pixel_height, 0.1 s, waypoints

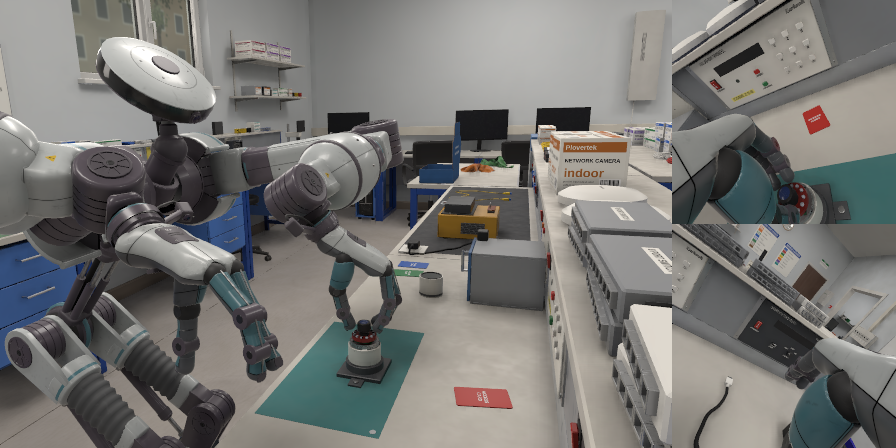R -133 266 507, 21 95 -24, 77 -31 -56, 119, tips 21 -14 152, 30 130 154, 6 130 154. L 40 362 821, -2 100 -2, -100 -2 -3, 28, tips 21 -34 153, 33 -82 155, 10 -82 154. Base. Camera 458, -1 22 97, 100 2 0

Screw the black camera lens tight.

R220357193500500500500t500500500i500500500m500500500 L362317099503451499500t500500500 B501500500
